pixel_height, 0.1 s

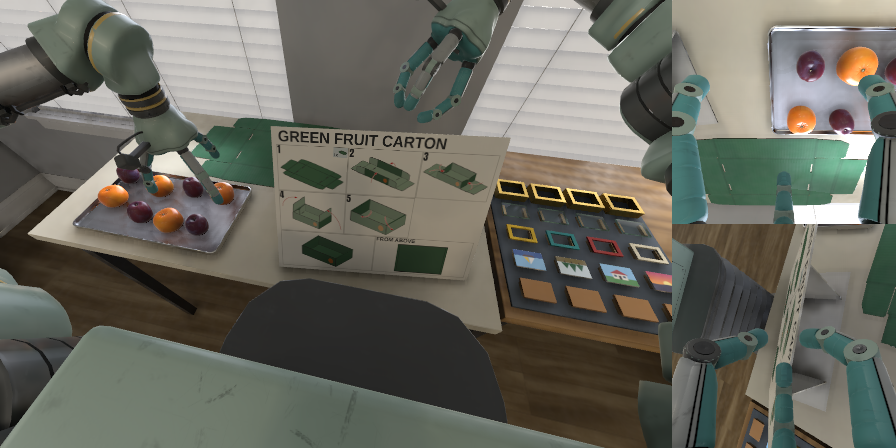R 125 213 394, -53 75 -39, 33 61 72, 36, tips 0 -26 146, 22 13 146, -22 13 146. L -291 359 378, 0 100 0, -95 0 -31, 142, tips 0 82 147, 71 -41 147, -71 -41 147. Base. Head 12 54. Camera 524, 0 81 59, 100 0 0

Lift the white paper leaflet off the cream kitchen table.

R410107305501498501499t500500500i500500500m500500500 L194177164500500500500 E500500
